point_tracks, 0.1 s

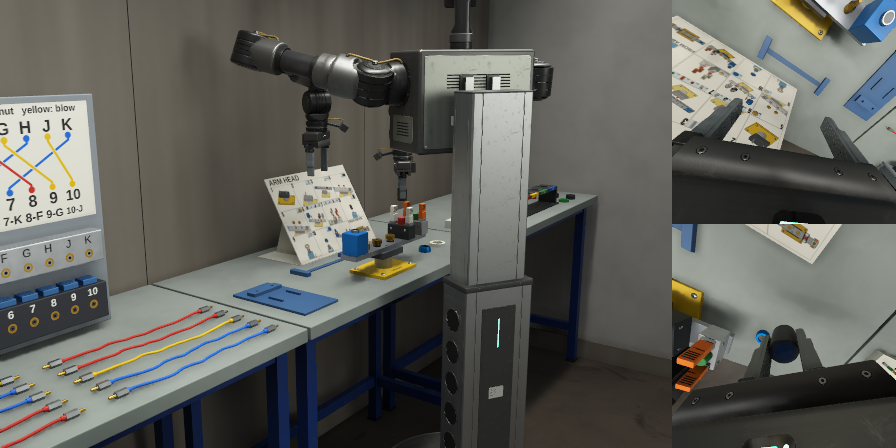R 228 -103 2413, 1 98 22, -2 -22 98, 33. L -57 -170 2188, 1 98 22, -33 21 -92, 110. Base. Camera 613, -1 -98 -22
0: (401.3, 158.8, 2.387)
1: (401.8, 194.7, 2.388)
2: (400.0, 192.0, 2.439)
10: (316.2, 130.3, 2.162)
11: (309.4, 171.6, 2.128)
12: (323.9, 166.0, 2.248)
base: (0.000, 0.000, 0.000)

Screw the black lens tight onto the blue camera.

0: (395.6, 151.3, 2.339)
1: (396.3, 187.1, 2.356)
2: (394.3, 186.1, 2.375)
10: (316.3, 130.2, 2.162)
11: (309.5, 171.5, 2.128)
12: (324.0, 165.9, 2.248)
